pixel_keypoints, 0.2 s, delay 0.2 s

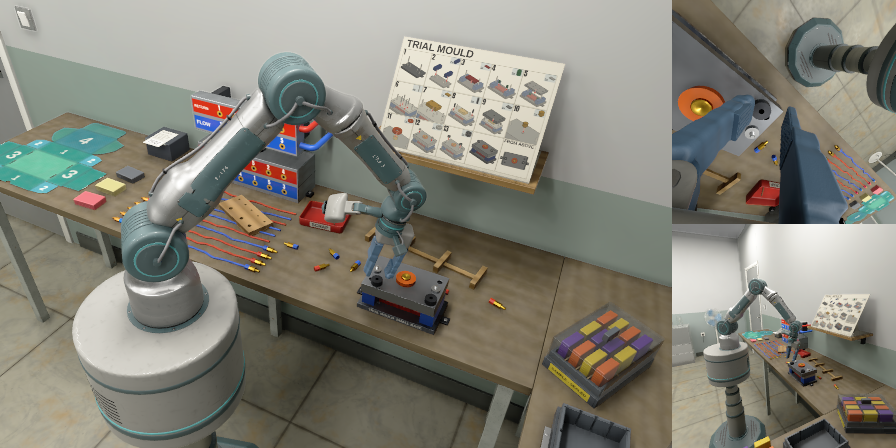R 88 115 1358, -28 77 57, -96 -21 -20, 37. Camera 1059, 2 -80 -60

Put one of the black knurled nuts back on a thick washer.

R542513512544566515525574505
